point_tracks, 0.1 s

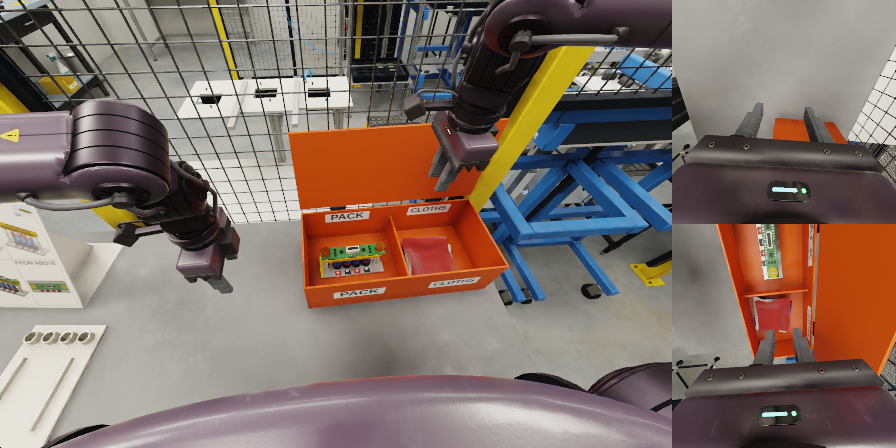R 191 -84 462, -1 53 85, -12 -84 53, 25. L -202 88 468, 0 61 80, -11 -79 60, 58. Base. Head -6 53. Camera 628, 0 -60 -80
0: (467.6, 120.4, 0.361)
1: (442.2, 186.8, 0.450)
2: (434.1, 168.6, 0.474)
10: (199.2, 232.9, 0.373)
11: (230.0, 251.7, 0.492)
12: (223.8, 289.7, 0.445)
base: (0.000, 0.000, 0.000)
head: (-0.099, 0.919)

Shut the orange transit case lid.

0: (460.4, 95.7, 0.349)
1: (434.4, 167.3, 0.442)
2: (426.9, 149.0, 0.464)
10: (199.3, 232.8, 0.373)
11: (230.1, 251.6, 0.492)
12: (224.0, 289.5, 0.445)
